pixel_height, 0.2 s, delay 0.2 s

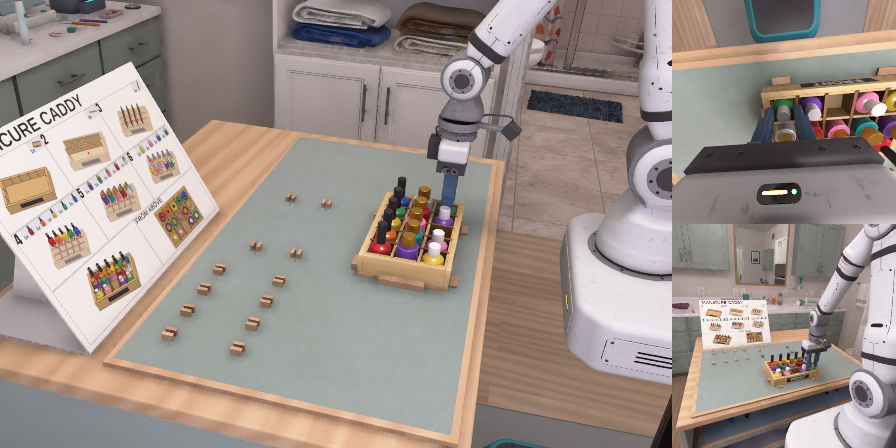R 220 533 1031, 0 100 0, -26 0 -97, 29. Base. Camera 601, 2 50 87, 100 -4 0

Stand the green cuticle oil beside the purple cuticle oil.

R451172119500500500540 B500500500
